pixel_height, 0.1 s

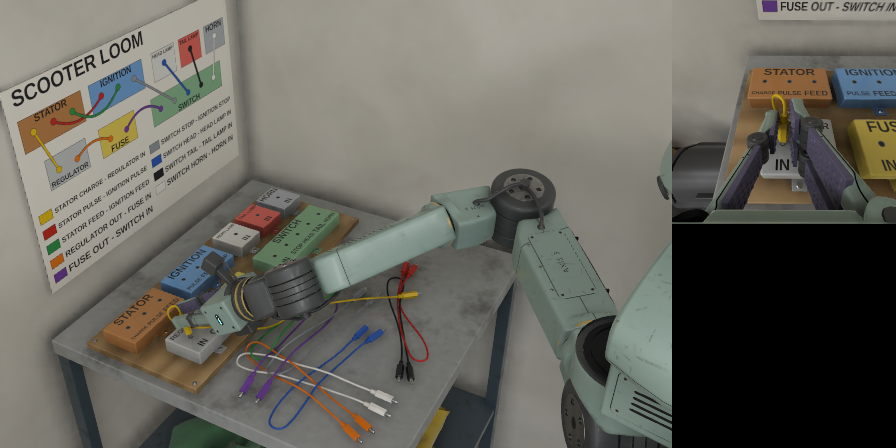R -243 814 958, -73 55 40, 48 0 88, 11. Base. Camera 892, -1 56 83, 100 1 0

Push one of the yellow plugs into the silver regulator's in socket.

R191321072498500497489 B500500500
